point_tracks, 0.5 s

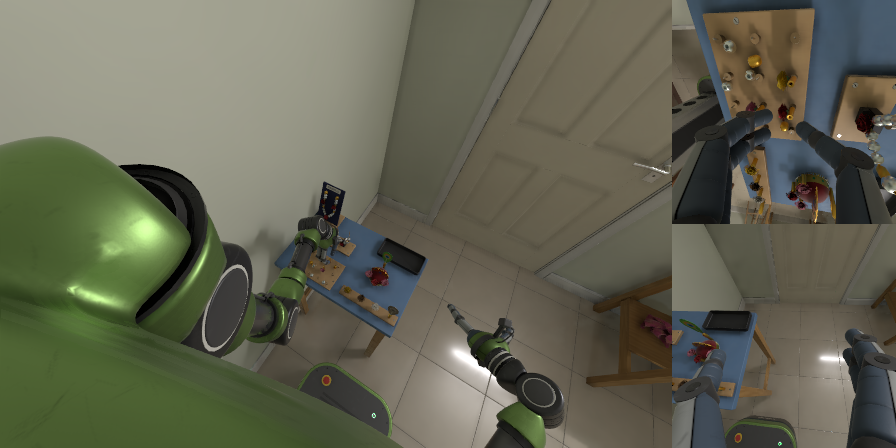R 393 263 727, 31 -22 92, 91 34 -23, 126, tips 0 -75 146, 12 74 147, -12 74 147. L -28 130 1070, 3 71 70, 61 -57 55, 26, tips 0 22 145, 12 -21 147, -12 -21 147. Base. Head 32 56. Camera 1024, 0 -56 -83
0: (487.7, 347.3, 0.616)
1: (451.2, 307.9, 0.744)
2: (506.5, 330.4, 0.710)
3: (0.000, -0.075, 0.146)
4: (0.012, 0.074, 0.147)
5: (-0.012, 0.074, 0.147)
10: (326.5, 235.1, 0.986)
11: (331.6, 251.8, 1.083)
12: (324.5, 259.0, 1.058)
13: (0.000, 0.022, 0.145)
14: (0.012, -0.021, 0.147)
15: (-0.012, -0.021, 0.147)
base: (0.000, 0.000, 0.000)
head: (0.567, 0.972)

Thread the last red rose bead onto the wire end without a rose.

10: (326.3, 238.0, 1.004)
11: (331.1, 254.0, 1.102)
12: (324.9, 261.5, 1.075)
15: (-0.012, -0.022, 0.147)
head: (0.566, 0.972)
